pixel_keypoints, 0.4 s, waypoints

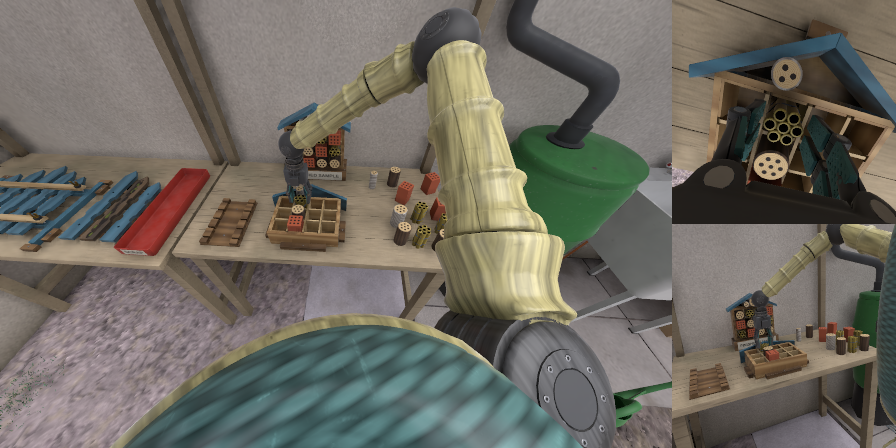R -147 -113 920, 0 65 76, 100 5 -5, 57. Head -26 49. Camera 736, 0 -65 -76

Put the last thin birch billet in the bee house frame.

R470399471464437473481438475 E500500
